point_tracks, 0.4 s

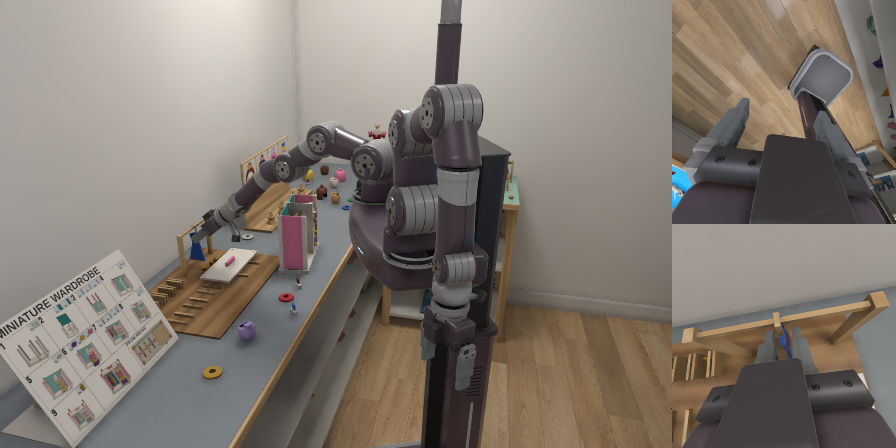R -488 46 1867, -74 52 44, 27 -37 89, 24. L 214 282 1035, 1 92 38, -48 -33 81, 94. Base. Camera 867, -1 -93 -38
0: (219.1, 218.4, 1.815)
1: (194.2, 238.4, 1.848)
2: (200.4, 233.6, 1.887)
10: (448.4, 314.0, 0.989)
11: (425.7, 350.9, 1.081)
12: (463.3, 383.1, 0.989)
base: (0.000, 0.000, 0.000)

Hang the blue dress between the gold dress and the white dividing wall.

0: (218.8, 218.3, 1.816)
1: (194.2, 238.3, 1.849)
2: (199.8, 233.7, 1.886)
10: (448.6, 314.1, 0.989)
11: (425.8, 350.9, 1.081)
12: (463.5, 383.2, 0.989)
